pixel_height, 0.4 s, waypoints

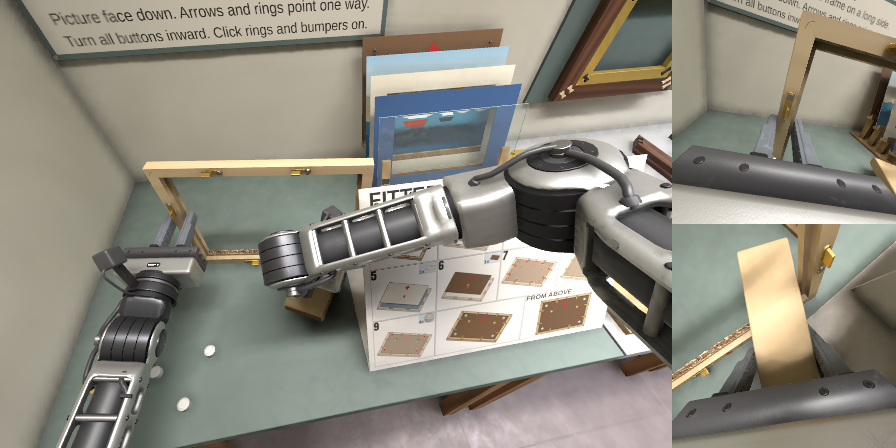R -29 493 299, 15 88 46, 94 1 -34, 72. L -268 399 346, -2 -1 100, 100 0 2, 21. Base. Head 5 50. Camera 532, 0 77 64, 100 0 0

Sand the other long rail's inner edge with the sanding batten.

R308300038500501500490 L181220130499500500479 B500500500
